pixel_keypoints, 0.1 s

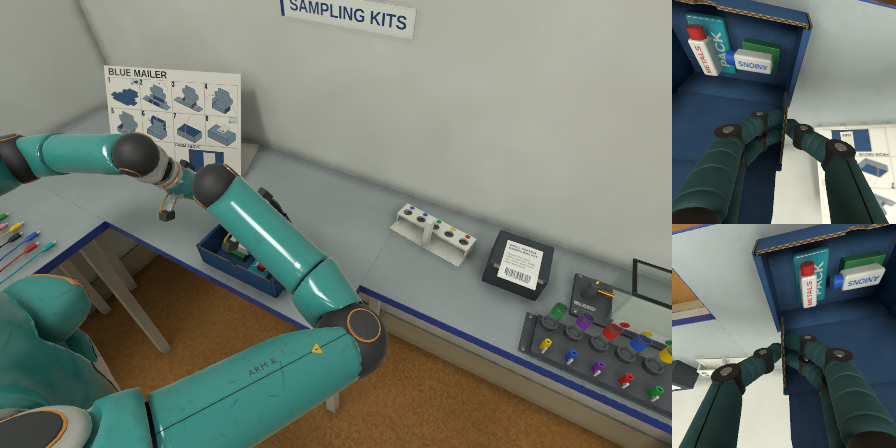R -118 15 778, 27 30 92, -81 -44 38, 0, tips 0 -8 145, 12 6 146, -12 6 146. L -281 -50 843, 24 28 93, -92 -25 31, 0, tips 0 7 145, 12 -6 146, -12 -7 146. Base. Camera 724, -1 -69 -72

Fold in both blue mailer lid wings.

R410503504445523505437518505t500523487i500485492m500481491 L339455502371474504378478503t500477487i500516492m500517491 B500500500
